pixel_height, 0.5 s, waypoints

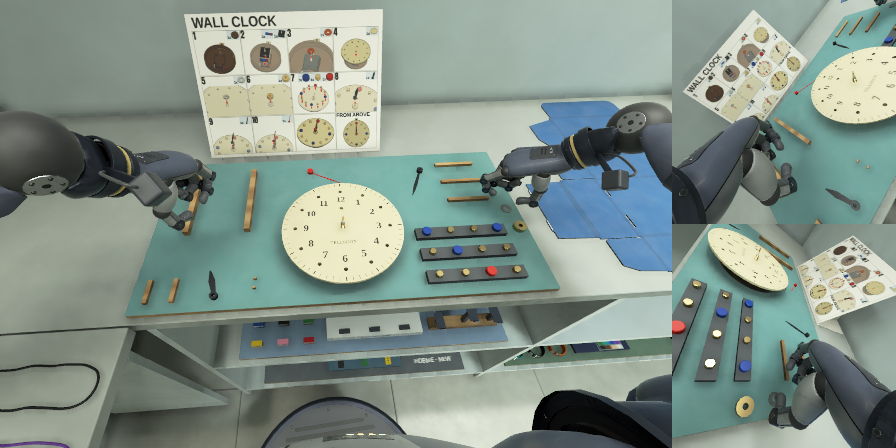R 344 473 413, -1 100 -1, -91 0 42, 22, tips 17 21 106, 17 73 108, 6 43 75, -9 40 66, -22 39 60. L -220 377 305, 0 100 0, -36 0 -93, 11, tips 17 -29 107, 18 -65 108, 7 -44 74, -10 -41 66, -21 -39 60. Camera 517, 0 80 60, 100 0 0

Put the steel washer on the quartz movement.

R510201032501489500501t500500500m500500500l500500500 L197210139500500500501t501500500i500500500m500500500r500500500l500500500
